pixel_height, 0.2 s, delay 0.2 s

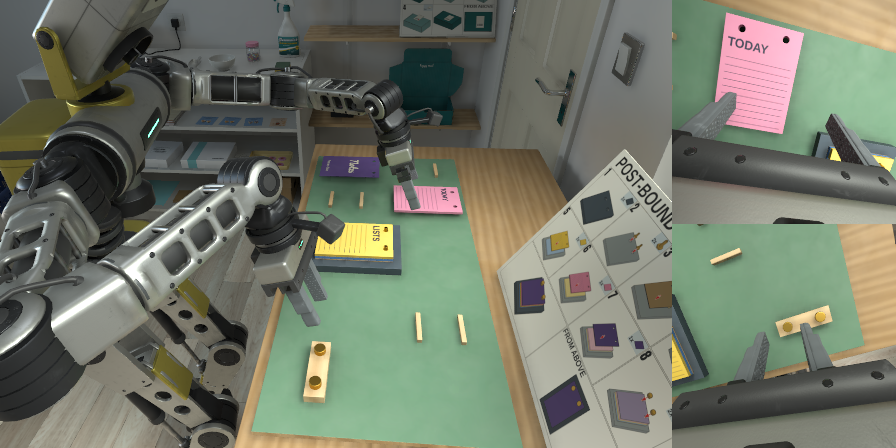R -38 492 491, 34 94 -6, -18 0 -98, 40. L 157 541 885, 35 94 -3, -9 0 -100, 110. Base. Camera 615, -1 58 81, 100 2 0

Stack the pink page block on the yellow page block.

R314304122 L427185057500499498500 B500500500
